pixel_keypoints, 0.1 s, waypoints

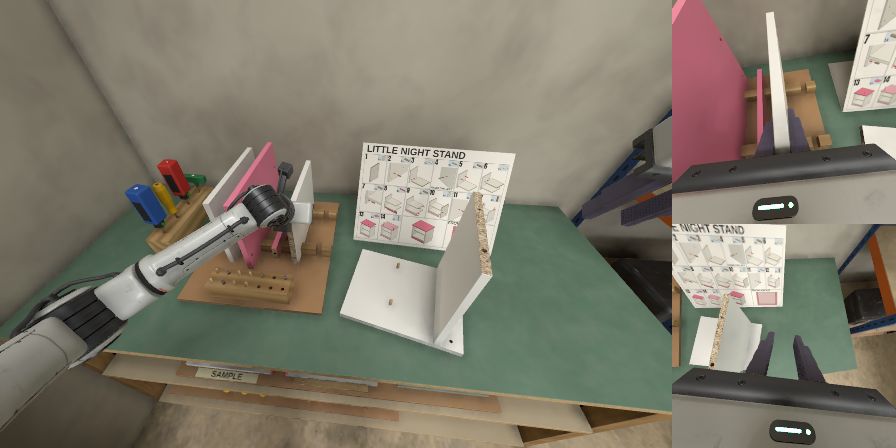R 400 -17 355, 18 33 93, 94 22 -26, 36. L -107 -22 694, 8 4 100, 99 8 -8, 15. Base. Head 6 43. Camera 589, 0 -73 -69

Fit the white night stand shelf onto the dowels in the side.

R867415499748475501799488498 L449454408466464425459462424 E499500
